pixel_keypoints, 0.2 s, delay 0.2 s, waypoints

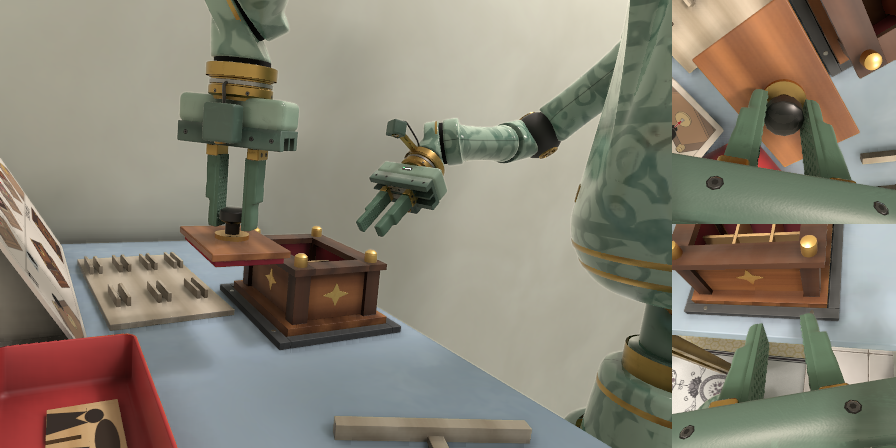R 57 1 765, -60 66 -45, -71 -19 67, 26. L -107 -8 530, -10 98 19, 96 14 -25, 26. Base. Camera 231, 9 -98 -18

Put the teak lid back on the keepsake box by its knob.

R578426500 L461312660468466656437459650 B500499500
